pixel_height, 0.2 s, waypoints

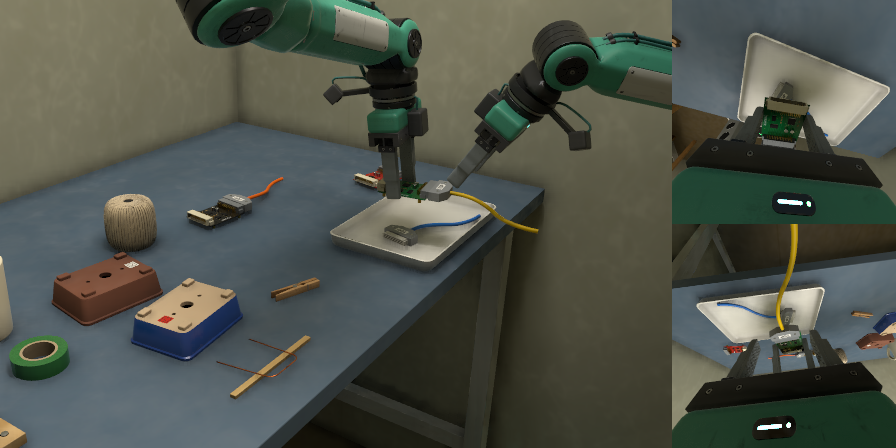R 196 357 1000, -48 84 25, -48 -1 -88, 74. L 106 397 1045, 13 99 -6, 41 0 91, 59. Camera 493, 1 41 91, 100 -2 0

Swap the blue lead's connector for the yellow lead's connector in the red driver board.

R466168136500500500500 L408182096500510499490
